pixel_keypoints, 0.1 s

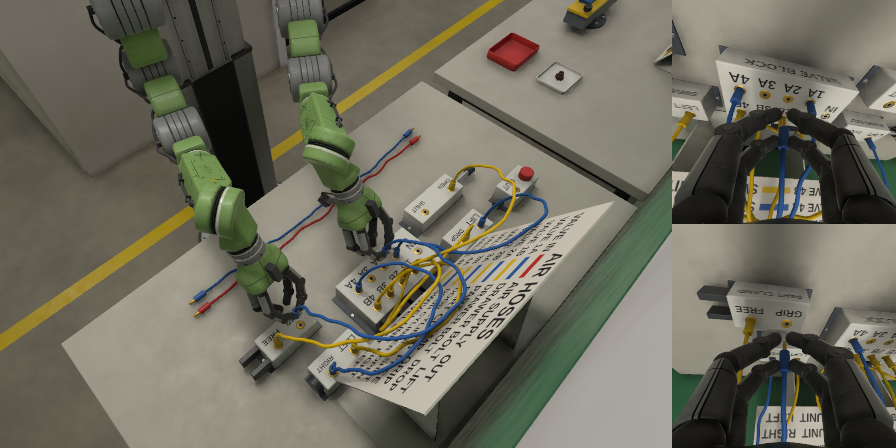R -92 159 877, 36 72 59, 61 -67 43, 4, tips 18 -10 146, 18 10 147, -18 12 147, -18 -12 147. L 84 48 946, 38 70 61, 55 -70 46, 4, tips 18 10 147, 18 -10 147, -18 -12 147, -18 12 147. Base. Camera 939, -1 -56 -83

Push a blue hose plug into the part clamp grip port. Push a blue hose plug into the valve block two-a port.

R421561504445631502455614505t500500500i500500500m500475488r500524488 L518472506541530504536538507t500501500i500500500m500524488r500476488 B500500500
